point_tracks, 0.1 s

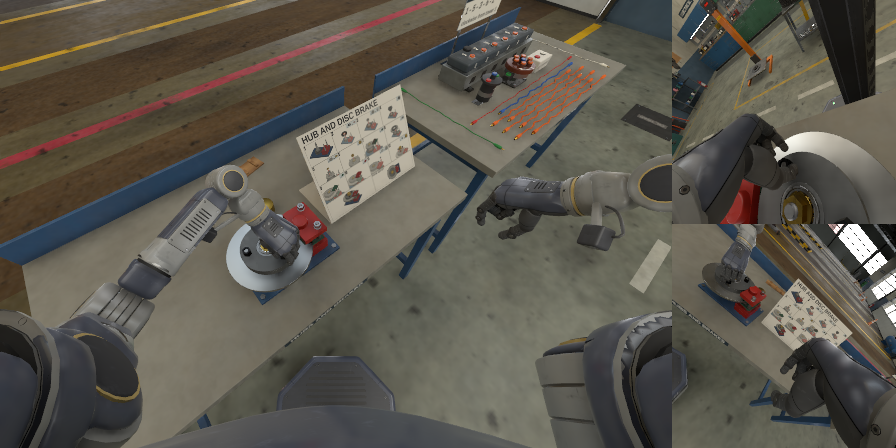R 309 6 523, 0 54 84, -71 -59 38, 16, tips 15 25 124, 15 69 125, 6 44 74, -10 40 66, -22 39 59. L -136 87 683, 0 54 84, -86 -43 28, 12, tips 17 -27 125, 15 -66 126, 7 -44 74, -10 -40 66, -21 -39 60. Base. Head 0 57. Camera 756, 0 -54 -84
0: (529.4, 185.8, 0.422)
1: (500.8, 231.5, 0.516)
2: (483.5, 220.4, 0.530)
3: (0.015, 0.025, 0.124)
4: (0.015, 0.069, 0.125)
5: (0.006, 0.044, 0.074)
6: (-0.010, 0.040, 0.066)
7: (-0.022, 0.039, 0.059)
10: (273.2, 233.0, 0.582)
11: (277.3, 253.8, 0.688)
12: (287.3, 259.6, 0.679)
13: (0.017, -0.027, 0.125)
14: (0.015, -0.066, 0.126)
15: (0.007, -0.044, 0.074)
16: (-0.010, -0.040, 0.066)
17: (-0.021, -0.039, 0.060)
base: (0.000, 0.000, 0.000)
head: (0.002, 0.999)

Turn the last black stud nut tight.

0: (529.0, 185.0, 0.425)
1: (500.5, 230.7, 0.519)
2: (483.4, 219.8, 0.533)
4: (0.015, 0.068, 0.125)
6: (-0.010, 0.040, 0.065)
7: (-0.021, 0.040, 0.059)
10: (277.4, 223.1, 0.596)
11: (281.0, 245.1, 0.701)
12: (290.5, 250.5, 0.693)
13: (0.014, -0.029, 0.125)
14: (0.015, -0.065, 0.125)
15: (0.007, -0.043, 0.073)
16: (-0.010, -0.041, 0.066)
